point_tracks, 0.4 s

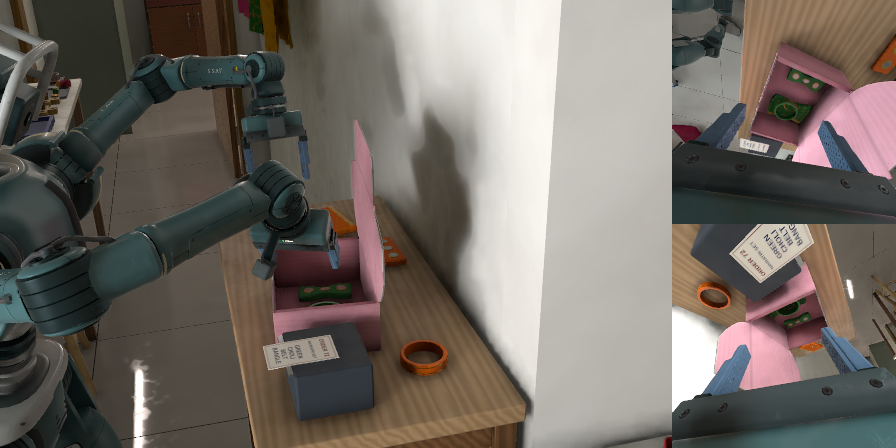R -51 53 1221, 14 48 87, -98 -4 18, 91. L -109 -91 1518, 13 98 13, 96 -16 23, 92. Base. Camera 801, -5 -91 -42
0: (287.4, 220.3, 1.117)
1: (337.3, 259.1, 1.211)
2: (267.9, 255.6, 1.231)
10: (269.8, 113.7, 1.503)
11: (306.8, 171.7, 1.531)
12: (250.0, 180.1, 1.505)
base: (0.000, 0.000, 0.000)

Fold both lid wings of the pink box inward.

0: (341.1, 222.2, 1.103)
1: (385.1, 259.8, 1.201)
2: (313.6, 258.6, 1.215)
10: (309.8, 90.0, 1.539)
11: (345.0, 147.1, 1.569)
12: (290.3, 154.9, 1.542)
